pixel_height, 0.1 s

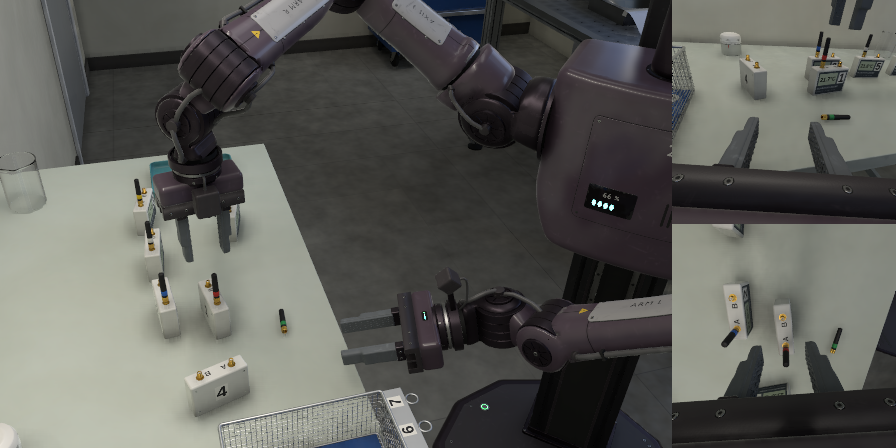R -179 554 759, 0 100 0, 90 0 43, 42. L 26 644 666, -98 21 -1, -1 -1 100, 50. Camera 692, 1 56 83, 100 -1 0

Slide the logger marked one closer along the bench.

R206251130500500500500 L349339048
